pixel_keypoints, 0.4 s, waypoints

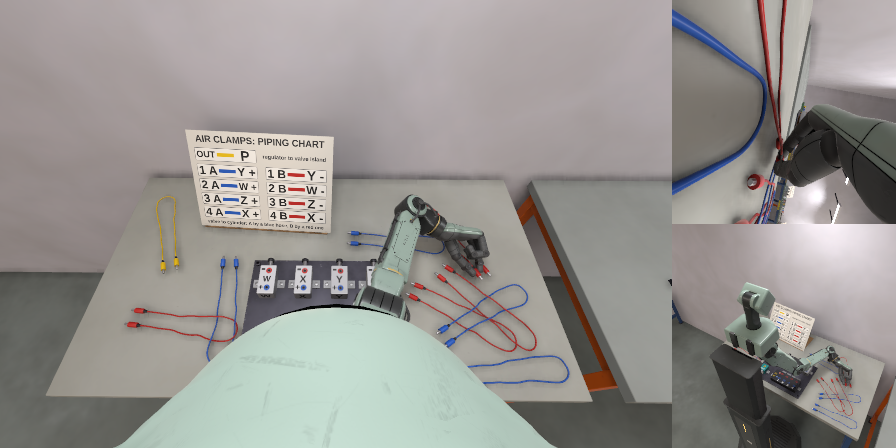R 401 130 872, 39 92 -1, 90 -38 22, 0, tips 19 46 148, 21 72 151, 8 52 81, -13 49 72. Base. Head 0 56. Camera 821, 0 -56 -83

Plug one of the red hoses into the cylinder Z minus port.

R623502477637563477642558477t501509497i502488496m500501496r500501496 B500500500
